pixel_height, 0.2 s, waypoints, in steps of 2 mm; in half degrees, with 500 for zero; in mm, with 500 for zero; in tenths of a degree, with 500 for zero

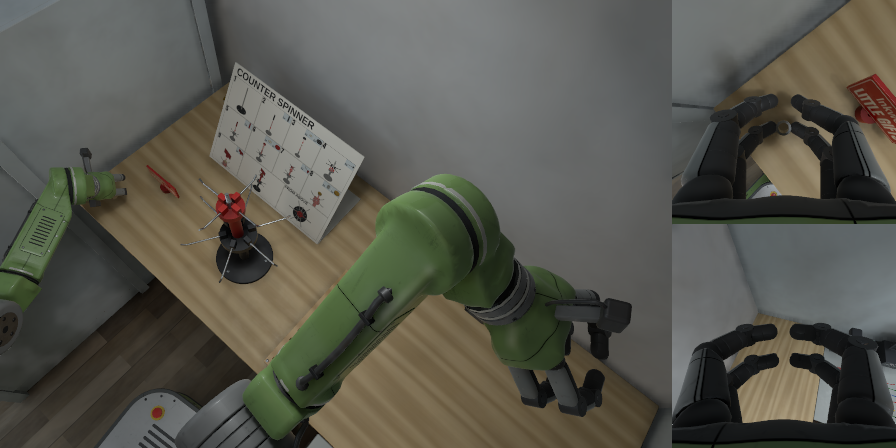R 294 453 61, 76 57 -32, -38 0 -92, 11, tips 19 -14 130, 18 14 130, -18 14 131, -18 -14 131. L -516 1062 588, -8 87 49, 99 0 17, 13, tips 18 15 147, 18 -15 147, -18 -16 147, -18 16 147. Base. Camera 1938, 7 90 43, 100 -8 0

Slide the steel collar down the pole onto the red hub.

R582366742500500500501t500500500i500500500m500500500r500500500 L106182446500500500501t500500500i500500500m500503499r500496499 B500500500
